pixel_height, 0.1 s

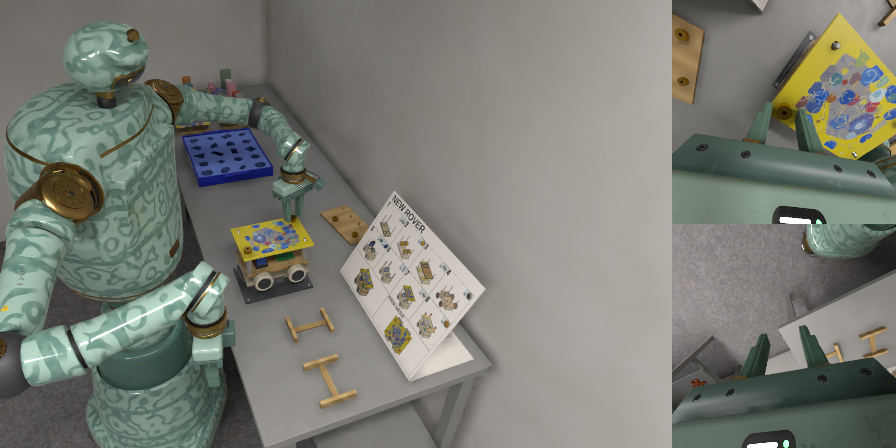R -183 786 585, 1 100 0, -15 0 99, 42. L -74 826 1152, 0 100 -1, -68 0 -73, 33. Base. Camera 1008, 4 59 80, 100 -6 0

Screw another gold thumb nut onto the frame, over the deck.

R213368222 L295206201500491500500 B500500500
